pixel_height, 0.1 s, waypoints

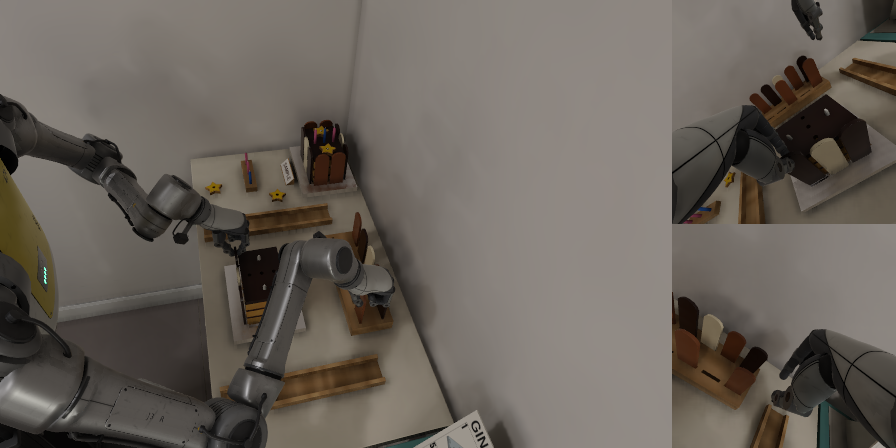R 142 912 570, 0 100 0, 97 0 25, 9, tips 16 32 134, 16 69 135, 7 47 81, -11 44 71. L -175 950 719, 3 100 0, -96 3 -26, 0, tips 17 -43 133, 18 -59 134, 7 -49 68, -11 -47 60. Base. Camera 1105, 6 75 65, 100 -8 0

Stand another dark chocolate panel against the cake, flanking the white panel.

R367299193500500500499t500500500i501500500m500500499r500500500 L234250152501500500500t503470485i505529484m500501501r500500500 B500500500
